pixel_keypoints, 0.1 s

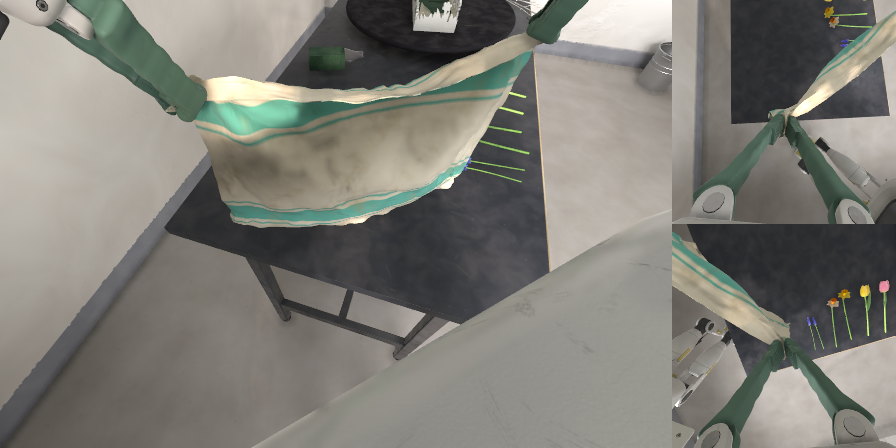R 239 -226 332, -15 41 90, 43 -79 44, 2. L -137 -112 258, 19 12 97, 87 44 -22, 2. Camera 505, 0 -54 -84

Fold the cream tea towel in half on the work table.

R832075500707207503709196497 L170122500352314502338303498
